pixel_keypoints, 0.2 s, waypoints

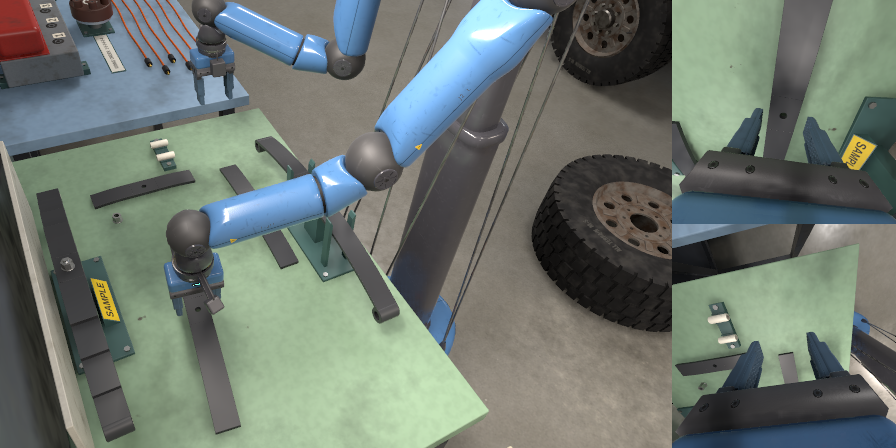R -304 -322 1371, -10 70 71, 87 -29 41, 62. L -266 150 1044, -15 60 78, -92 19 -33, 58. Base. Camera 1775, 10 -69 -71

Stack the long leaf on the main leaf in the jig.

R376242500 L358570511341627510381612509 B500500500
